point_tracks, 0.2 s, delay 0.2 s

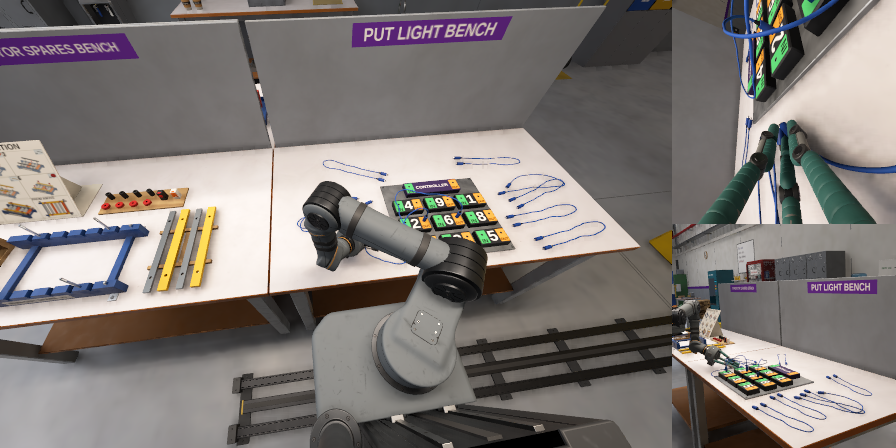R 146 0 941, 56 -33 76, 54 84 -3, 16. Base. Head -8 55. Camera 783, 0 -57 -82
0: (357.2, 233.9, 0.850)
1: (369.4, 219.1, 0.942)
2: (374.4, 226.7, 0.941)
base: (0.000, 0.000, 0.000)
head: (-0.140, 0.960)

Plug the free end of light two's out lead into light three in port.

0: (354.3, 236.0, 0.825)
1: (367.4, 221.8, 0.918)
2: (371.1, 227.6, 0.918)
head: (-0.142, 0.960)
